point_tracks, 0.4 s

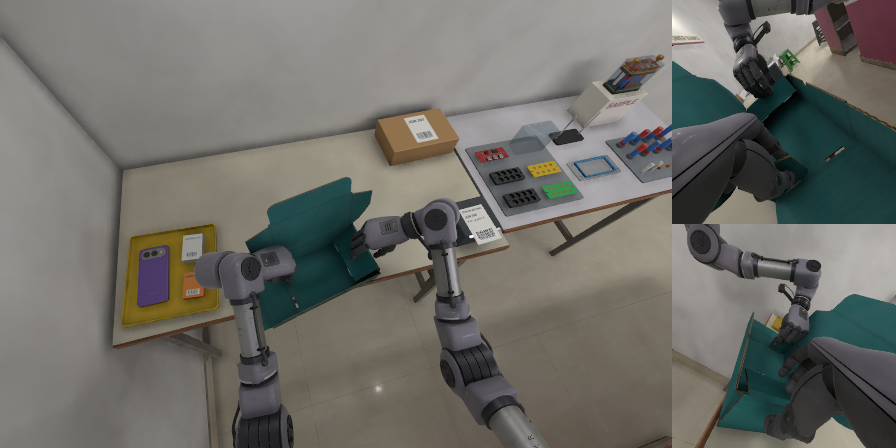R 77 79 807, -33 47 82, -94 -5 -35, 45, tips 15 13 125, 24 82 126, 5 64 124, -12 65 121, -27 38 60. L -131 138 805, 1 39 92, -90 41 -16, 0, tips 14 -38 124, 21 -50 126, 5 -45 62, -12 -43 55, -28 -40 50. Base. Camera 1634, 5 -48 -88
0: (385.6, 232.7, 0.709)
1: (375.5, 253.4, 0.818)
2: (353.2, 253.0, 0.796)
3: (0.015, 0.013, 0.125)
4: (0.024, 0.082, 0.126)
5: (0.005, 0.064, 0.124)
6: (-0.012, 0.065, 0.121)
7: (-0.027, 0.038, 0.060)
10: (276.4, 263.3, 0.694)
11: (281.4, 277.3, 0.803)
12: (288.5, 274.0, 0.807)
13: (0.014, -0.038, 0.124)
14: (0.021, -0.050, 0.126)
15: (0.005, -0.045, 0.062)
16: (-0.012, -0.043, 0.055)
17: (-0.028, -0.040, 0.050)
base: (0.000, 0.000, 0.000)

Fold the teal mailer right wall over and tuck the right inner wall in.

0: (369.6, 241.0, 0.729)
1: (374.1, 257.9, 0.839)
2: (350.8, 262.5, 0.828)
3: (0.015, 0.013, 0.124)
4: (0.024, 0.082, 0.125)
5: (0.005, 0.065, 0.127)
6: (-0.013, 0.063, 0.122)
10: (276.0, 264.6, 0.699)
11: (281.5, 279.4, 0.807)
12: (288.7, 276.0, 0.810)
13: (0.018, -0.059, 0.115)
14: (0.019, -0.028, 0.114)
15: (0.005, -0.045, 0.063)
16: (-0.012, -0.043, 0.056)
17: (-0.027, -0.040, 0.050)
